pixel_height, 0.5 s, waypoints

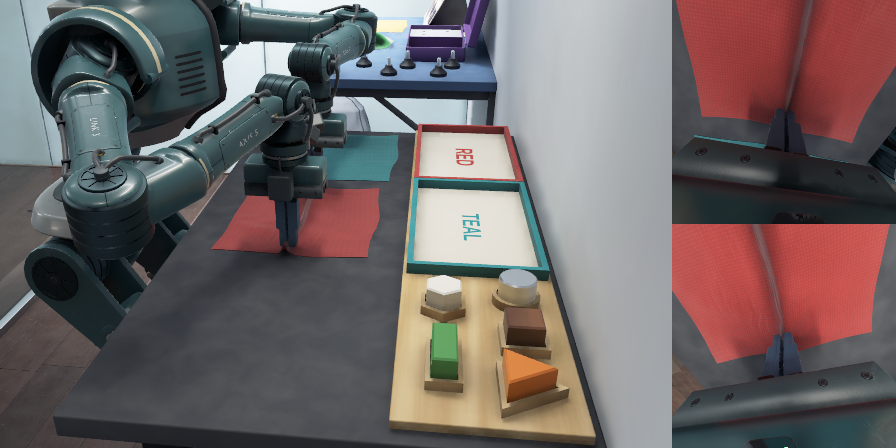R -74 463 931, 0 100 1, 99 0 -15, 2. L -44 463 1140, -1 100 -1, -99 -1 14, 2. Base. Camera 482, 0 43 90, 100 1 0

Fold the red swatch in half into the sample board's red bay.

R300178105499501499498 L323132105501501499498 B500500500
